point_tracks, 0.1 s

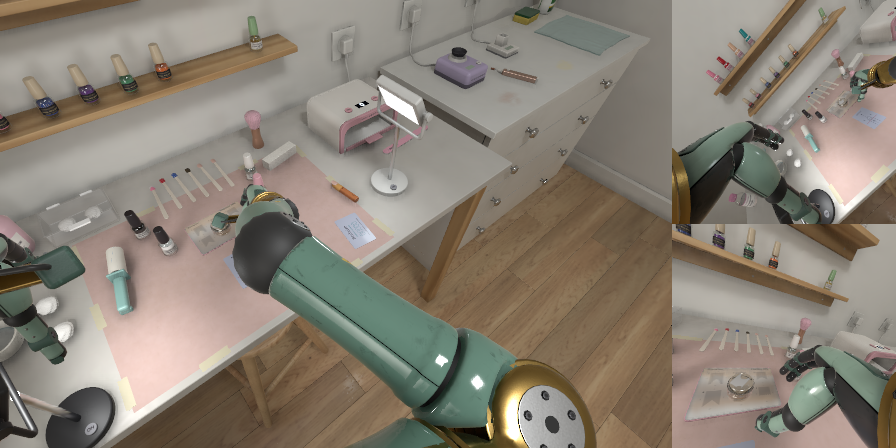R -182 -15 694, -49 46 74, -2 -85 52, 56, tips 13 5 105, 18 73 105, 3 73 105. L -259 73 308, 0 63 77, 62 61 -50, 81, tips 13 10 103, 18 -89 104, 3 -89 105. Camera 592, 0 -63 -77
0: (263.8, 182.0, 0.605)
1: (241.2, 232.0, 0.674)
2: (245.5, 199.7, 0.713)
3: (0.013, 0.005, 0.105)
4: (0.018, 0.073, 0.105)
5: (0.003, 0.073, 0.105)
10: (-85.2, 218.2, 0.215)
11: (53.1, 351.5, 0.283)
12: (30.5, 267.6, 0.333)
13: (0.013, 0.010, 0.103)
14: (0.018, -0.089, 0.104)
15: (0.003, -0.089, 0.105)

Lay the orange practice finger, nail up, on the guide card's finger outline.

0: (285.7, 182.4, 0.604)
1: (261.4, 229.3, 0.680)
2: (270.2, 197.5, 0.719)
3: (0.013, 0.004, 0.105)
10: (-86.1, 218.7, 0.215)
11: (52.8, 352.0, 0.283)
12: (30.0, 267.9, 0.333)
